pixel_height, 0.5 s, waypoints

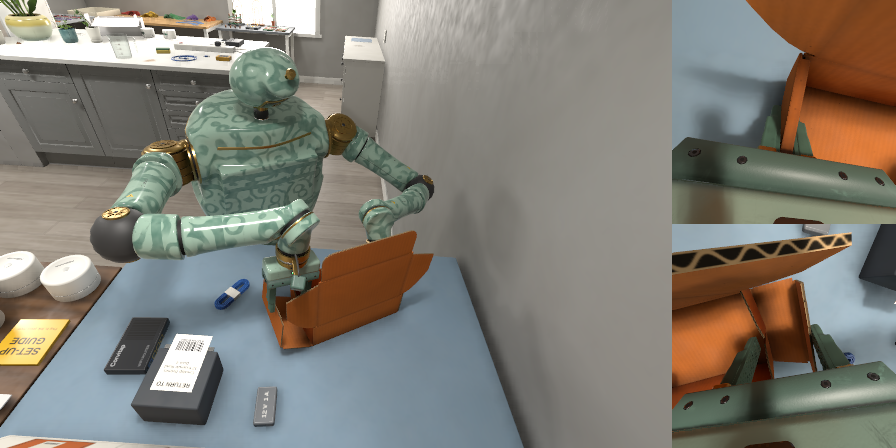R -76 584 444, -9 99 -12, -89 -14 -43, 65. L 173 666 547, 22 88 -43, -90 1 -43, 9. Base. Camera 690, 3 63 78, 100 -5 0

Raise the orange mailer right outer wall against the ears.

R276315083517501448529 L386294014499500500498 B500500500
